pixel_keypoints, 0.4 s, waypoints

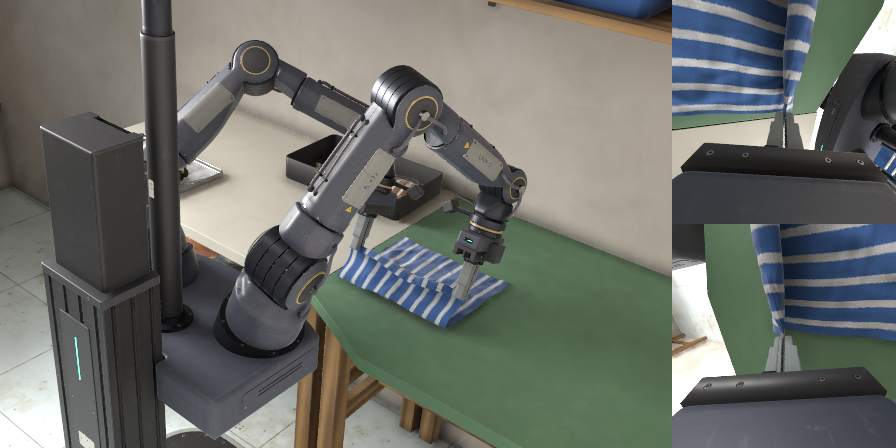R 240 130 1549, -31 93 18, 56 2 83, 2. L 44 41 1684, -31 93 17, -56 -3 -83, 3. Base. Camera 919, 7 -87 -49

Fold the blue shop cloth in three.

R653523529627608521630609518 L548457526523535516530537519 B500500500
